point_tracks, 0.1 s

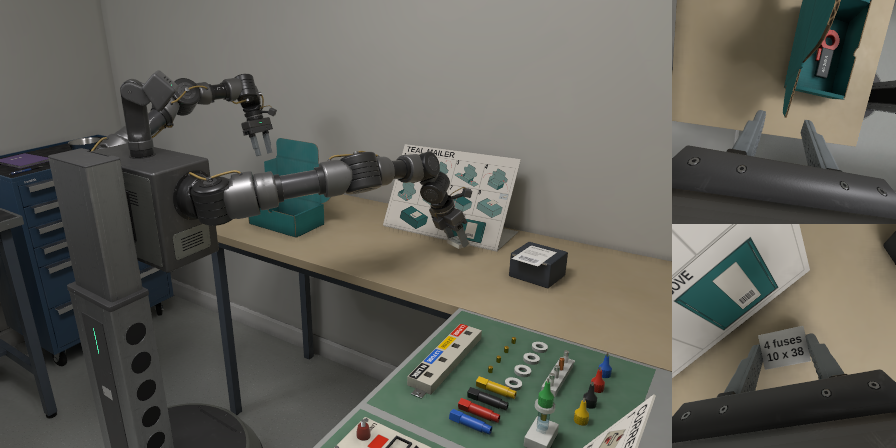R 378 47 1787, 42 74 52, 48 30 -82, 57. L -274 -274 2167, 24 96 15, -63 27 -73, 48. Base. Camera 1607, -3 -93 -37
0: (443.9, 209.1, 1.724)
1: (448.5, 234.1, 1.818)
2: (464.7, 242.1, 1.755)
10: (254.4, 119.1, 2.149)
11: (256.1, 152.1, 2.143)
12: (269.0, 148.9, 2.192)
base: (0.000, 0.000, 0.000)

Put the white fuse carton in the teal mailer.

0: (435.0, 193.4, 1.725)
1: (440.9, 221.9, 1.809)
2: (454.6, 227.6, 1.752)
10: (254.0, 119.1, 2.149)
11: (255.7, 152.0, 2.143)
12: (268.6, 148.8, 2.192)
